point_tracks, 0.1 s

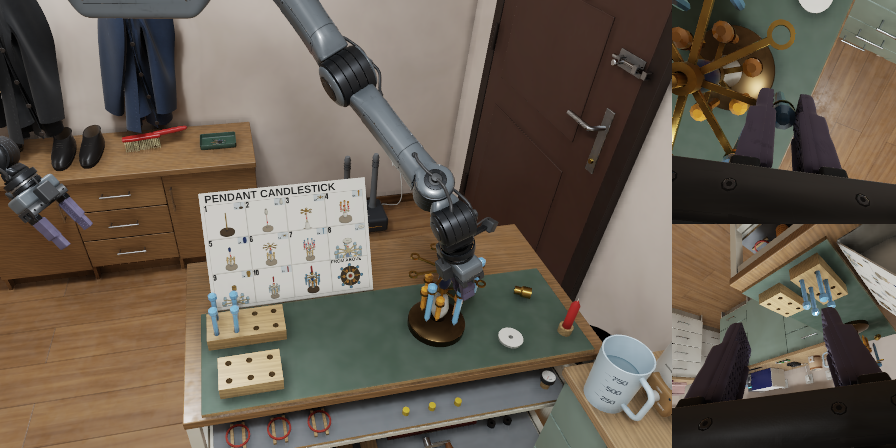R -556 18 1109, 57 75 35, 32 -59 74, 60. L 271 137 1110, 26 66 70, 40 58 -71, 19. Base. Camera 1016, 2 -78 -63
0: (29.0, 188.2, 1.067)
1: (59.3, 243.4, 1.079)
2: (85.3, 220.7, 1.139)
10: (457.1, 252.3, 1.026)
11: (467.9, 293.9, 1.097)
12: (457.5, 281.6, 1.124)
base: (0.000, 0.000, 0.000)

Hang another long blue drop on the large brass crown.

0: (29.1, 188.2, 1.067)
1: (59.5, 243.4, 1.079)
2: (85.5, 220.7, 1.139)
10: (456.7, 252.5, 1.026)
11: (469.7, 296.6, 1.091)
12: (455.2, 279.5, 1.129)
